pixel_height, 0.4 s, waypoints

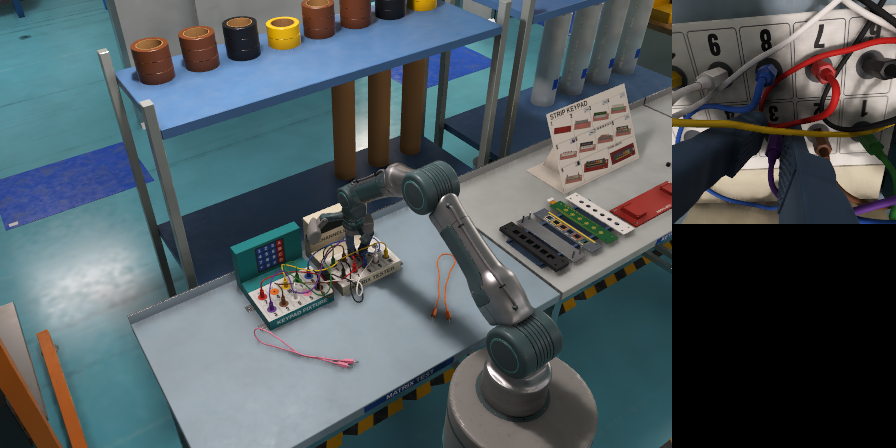R 12 1289 1452, -2 100 9, -98 0 -20, 17. Base. Camera 1347, -2 63 78, 100 3 0

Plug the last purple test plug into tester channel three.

R352244092 B500500500
